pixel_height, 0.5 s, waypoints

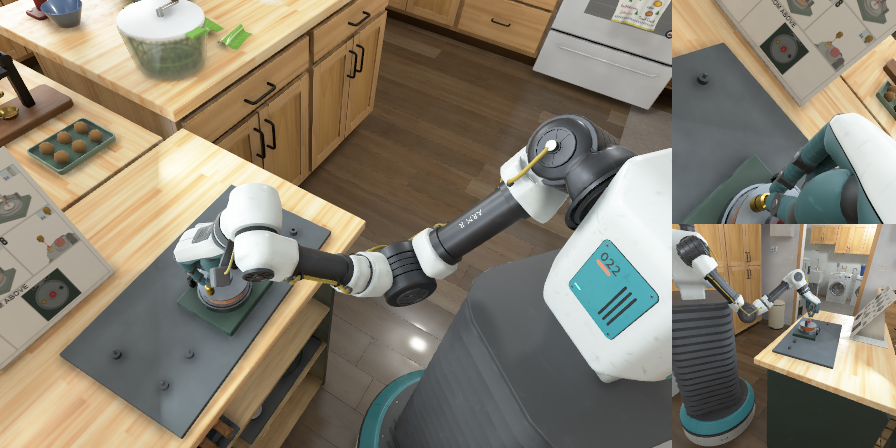R -192 685 422, 1 100 -1, -98 1 20, 0, tips 15 41 124, 17 53 126, 7 44 70, -10 40 62, -21 39 56. Camera 798, 4 77 63, 100 -6 0

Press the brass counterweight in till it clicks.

R206280108500500500500t500504498i501496499m500500499r500501499l500501499
